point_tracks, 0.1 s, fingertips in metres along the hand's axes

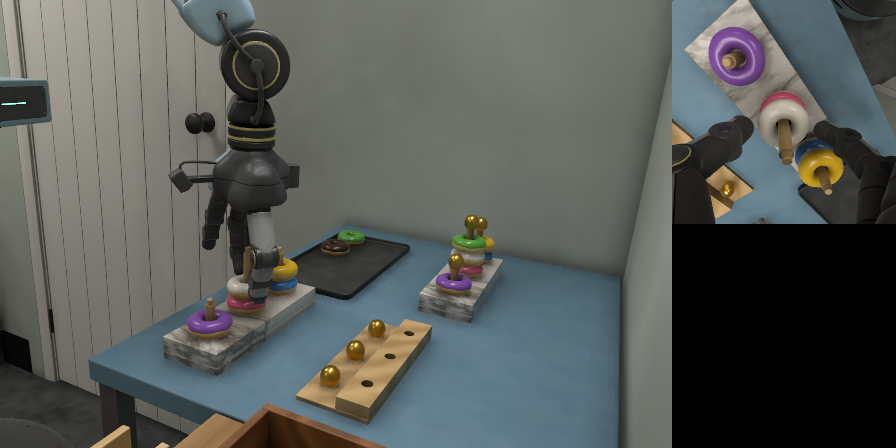R -120 68 748, -7 94 32, -41 -32 85, 61, tips 0 -43 176, 30 116 164, 0 41 178, -30 115 164. Camera 367, 5 -96 -28
0: (249.6, 187.9, 0.710)
1: (256.2, 284.4, 0.714)
2: (240.1, 261.0, 0.782)
3 thumb: (0.000, -0.043, 0.176)
4 index: (0.030, 0.116, 0.164)
5 middle: (0.000, 0.041, 0.178)
6 ring: (-0.030, 0.115, 0.164)

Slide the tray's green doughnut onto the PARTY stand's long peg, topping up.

0: (249.7, 165.2, 0.701)
1: (256.8, 263.5, 0.704)
2: (239.7, 240.8, 0.775)
3 thumb: (0.000, -0.045, 0.176)
4 index: (0.030, 0.124, 0.158)
5 middle: (0.000, 0.042, 0.178)
6 ring: (-0.030, 0.123, 0.159)
